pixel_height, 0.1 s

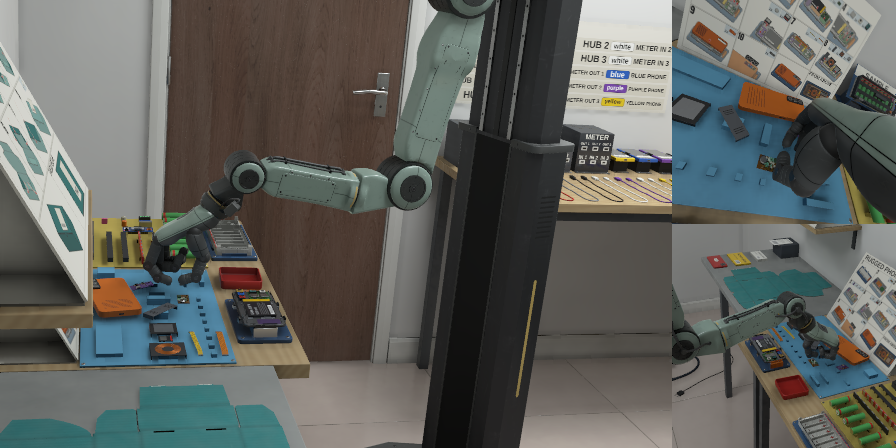R -255 680 1746, 2 99 -11, -100 2 0, 1, tips 22 42 129, 24 71 131, 8 52 89, -14 48 80. Camera 705, 3 29 96, 100 -9 0

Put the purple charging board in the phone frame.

R170284025503518501499t500500500i500500500m500500500r500500500
